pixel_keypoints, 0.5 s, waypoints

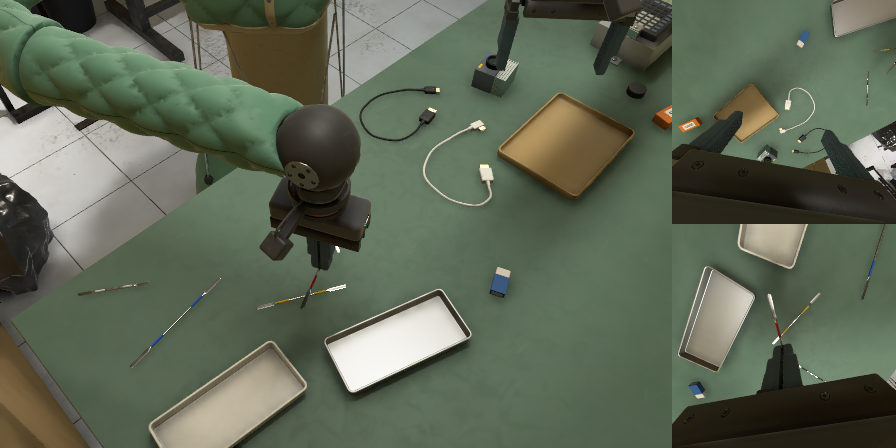R -18 45 781, 0 59 81, -94 -27 20, 2. L 266 -202 737, 0 59 81, -100 -6 4, 110. Camera 743, 0 -59 -80

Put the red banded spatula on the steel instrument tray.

R560547459557633462547619466 L745130500660251500766258500
